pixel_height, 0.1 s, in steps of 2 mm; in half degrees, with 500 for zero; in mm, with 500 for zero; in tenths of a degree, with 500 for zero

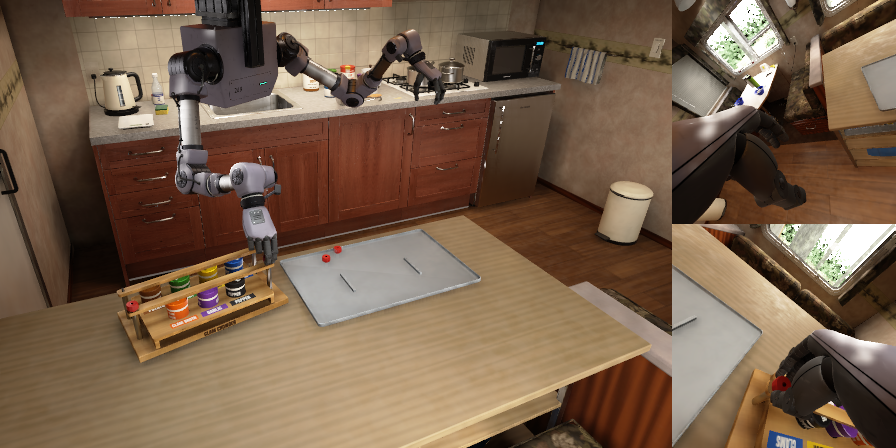R -179 706 1113, 0 100 0, 40 0 -92, 17, tips 16 31 124, 22 63 125, 5 64 125, -12 43 56, -28 40 51. L 345 458 1831, 0 100 0, -82 0 57, 66, tips 15 -6 125, 24 -88 125, 5 -87 126, -11 -40 66, -27 -38 59. Base. Camera 1673, 0 48 88, 100 -1 0

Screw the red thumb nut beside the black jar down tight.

R266256483499555501485t501524491i499487495m500488495r500500500l500500500 L426098607500500500500t500500500i500499500m500500499r500500499l500500500 B500500500
